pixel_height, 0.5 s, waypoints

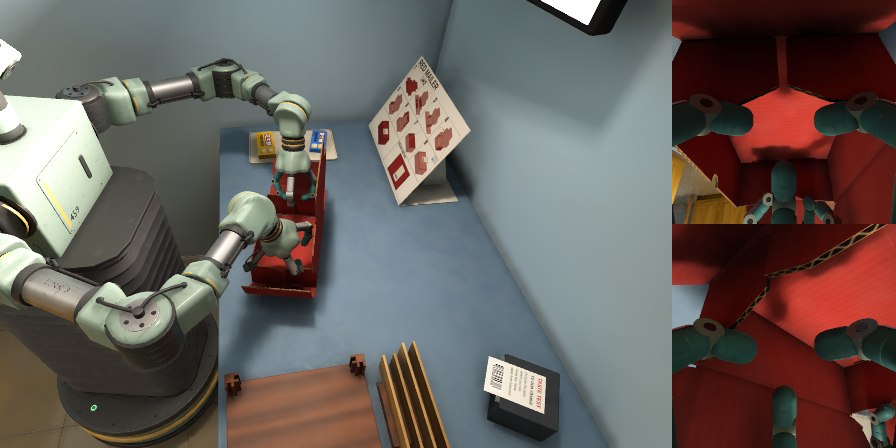R -53 794 622, 34 89 30, -28 -21 94, 42, tips 0 -28 130, 26 15 133, -26 15 133. L -72 792 799, 2 93 -37, 90 14 40, 44, tips 0 30 133, 26 -15 133, -26 -15 133. Base. Camera 870, 4 74 67, 100 -5 0

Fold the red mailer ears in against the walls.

R296255067502500502504t500494504i500500500m500500500 L294204066499498504502t500500500i503499502m500500500 B500500500
